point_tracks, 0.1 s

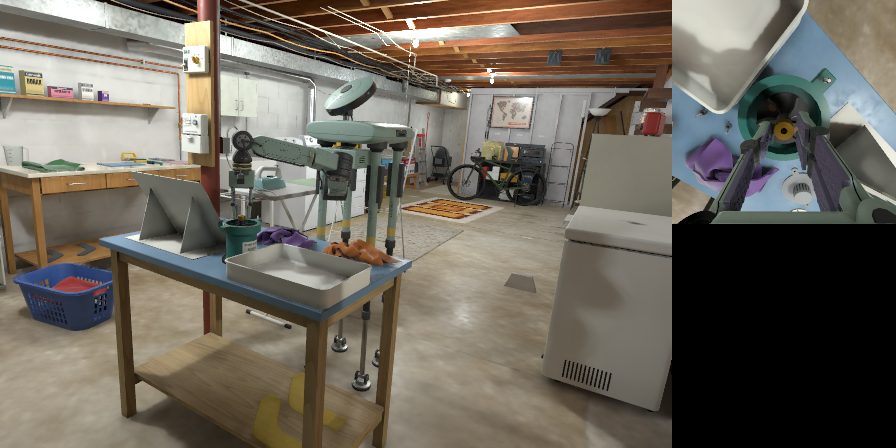R -324 -37 1468, -5 97 22, -99 -2 -15, 31. Base. Camera 478, 5 -97 -22
0: (241.1, 177.4, 1.441)
1: (248.5, 212.4, 1.471)
2: (233.3, 212.0, 1.464)
base: (0.000, 0.000, 0.000)

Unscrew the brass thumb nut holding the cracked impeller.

0: (241.1, 177.4, 1.441)
1: (247.2, 213.1, 1.458)
2: (234.8, 211.2, 1.477)
